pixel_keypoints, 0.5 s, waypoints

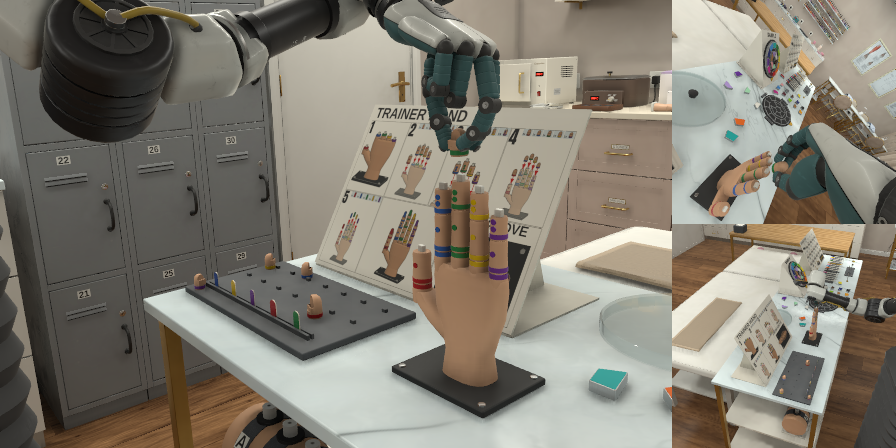R 120 -86 620, 1 99 12, 69 8 -72, 10, tips 15 35 124, 24 59 125, 6 60 125, -10 43 56, -22 42 51. Base. Camera 331, -5 -97 -24

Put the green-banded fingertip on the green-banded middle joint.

R621208503613394502629393513t502515495i498493497m500494497r500500500l501499501 B500500500
